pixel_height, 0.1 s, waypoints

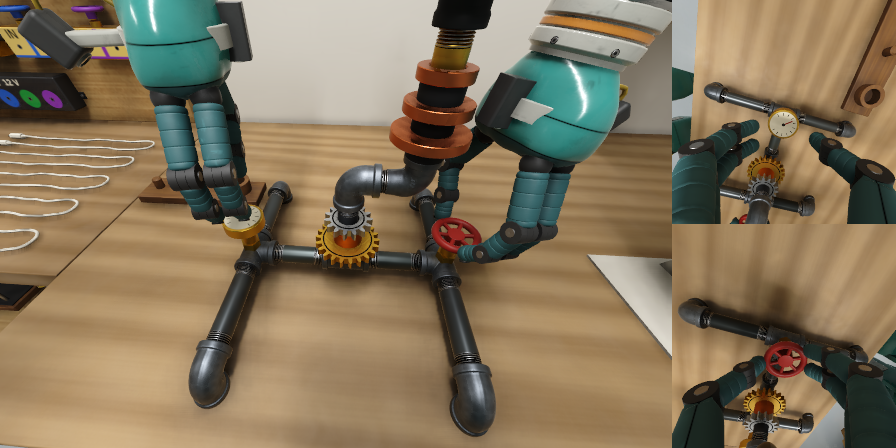R 127 181 185, -18 98 -5, 27 0 -96, 40, tips 0 -28 145, 12 28 147, -12 30 146. L -100 142 203, 0 100 -1, -16 1 99, 54, tips 0 36 145, 12 -35 147, -12 -35 147. Base. Head -16 44. Camera 269, 0 69 72, 100 0 0

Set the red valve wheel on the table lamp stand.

R459227085500500500484t500536483i500470489m500470490 L231183127500500500501t500500500i500499500m500500500 B500500500 E504497
